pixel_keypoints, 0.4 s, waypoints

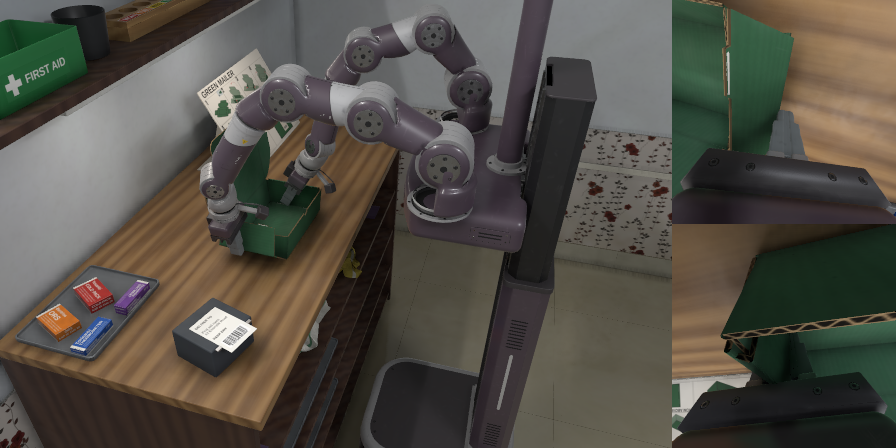R -137 -76 1648, -43 58 69, -34 60 -72, 19. L -240 60 1387, 8 68 73, -31 71 -64, 0. Base. Camera 908, -1 -82 -57

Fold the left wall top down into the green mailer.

R468423502453458501449466504 L385494486395549489398539488 B500500500
